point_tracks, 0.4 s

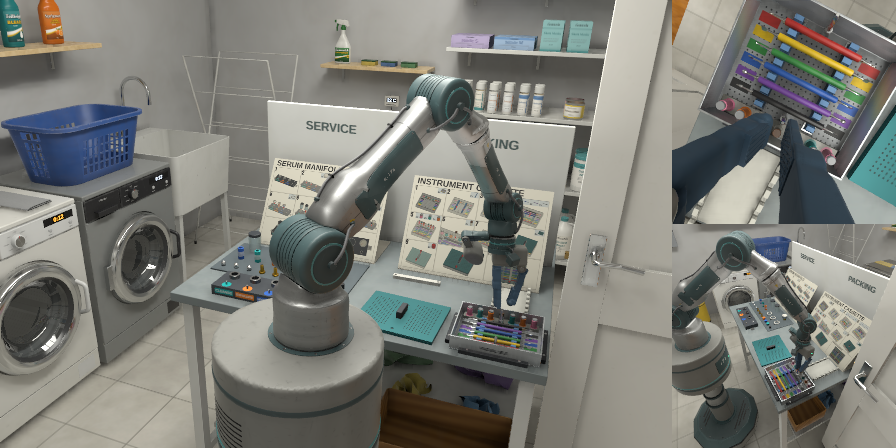R 420 201 1454, 3 98 19, -98 -1 20, 14. Base. Camera 786, 2 -93 -37
0: (500.9, 255.9, 1.431)
1: (506.7, 301.9, 1.450)
2: (492.8, 301.4, 1.457)
base: (0.000, 0.000, 0.000)

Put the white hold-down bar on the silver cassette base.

0: (488.5, 246.3, 1.454)
1: (495.1, 290.7, 1.481)
2: (478.6, 291.1, 1.481)
